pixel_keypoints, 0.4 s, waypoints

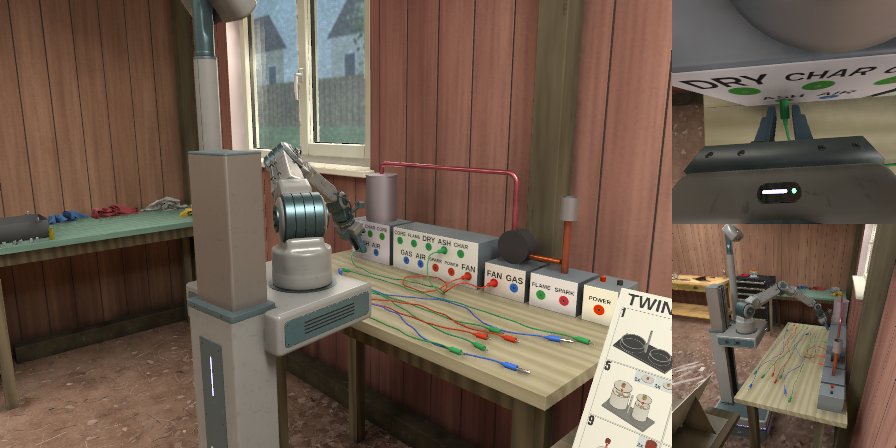R 90 92 1973, 41 77 49, 65 14 -75, 22. Base. Camera 522, -2 -98 -19

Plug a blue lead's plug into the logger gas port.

R509496497517531499526535495 B500500501
